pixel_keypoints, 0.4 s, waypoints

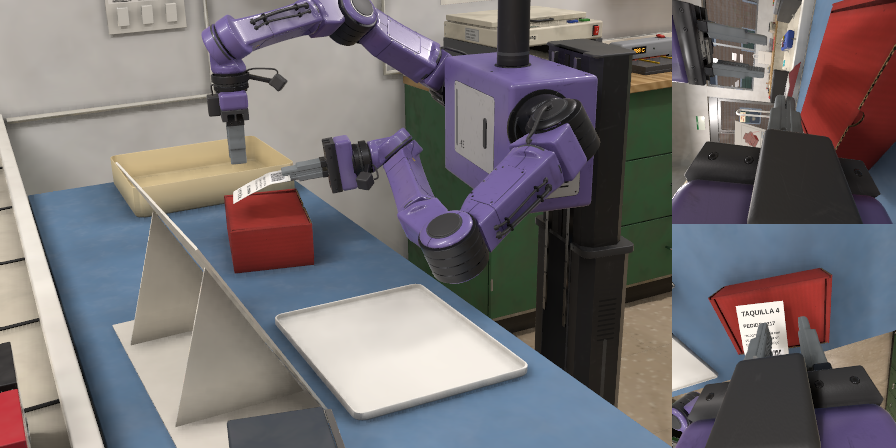R -184 -131 1614, 5 94 34, -18 -33 93, 36. L -88 -93 1605, -98 19 -5, 17 93 34, 0. Base. Camera 1481, -5 -94 -34

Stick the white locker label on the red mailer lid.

R395300500 L513415530454436525453425527 B500500500
